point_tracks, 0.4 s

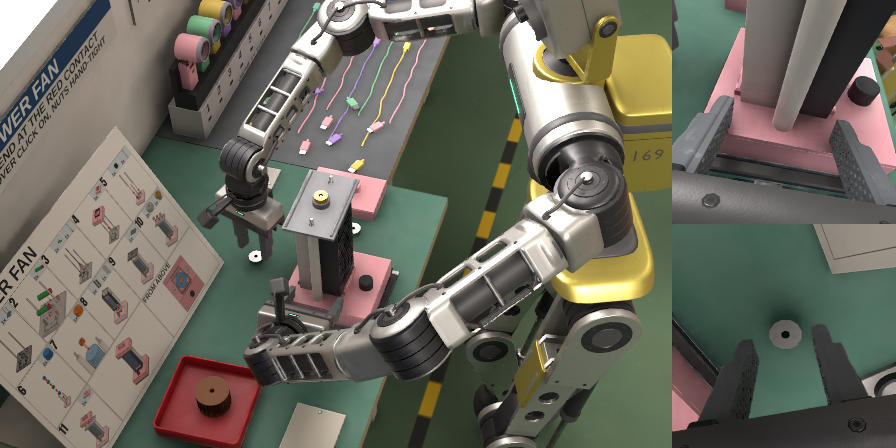R -141 39 1880, 3 67 74, -82 -41 41, 41. L -36 124 1774, 30 -37 88, 95 21 -24, 73. Base. Camera 1459, -4 -67 -74
0: (247.4, 197.6, 1.791)
1: (267.6, 252.6, 1.867)
2: (240.1, 237.9, 1.892)
10: (288.5, 332.0, 1.669)
11: (340.0, 305.0, 1.764)
12: (286.9, 292.2, 1.785)
base: (0.000, 0.000, 0.000)

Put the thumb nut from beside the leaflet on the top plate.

0: (248.0, 207.9, 1.810)
1: (265.9, 260.3, 1.889)
2: (243.5, 248.3, 1.909)
10: (288.9, 332.6, 1.670)
11: (340.3, 306.1, 1.765)
12: (287.3, 293.2, 1.787)
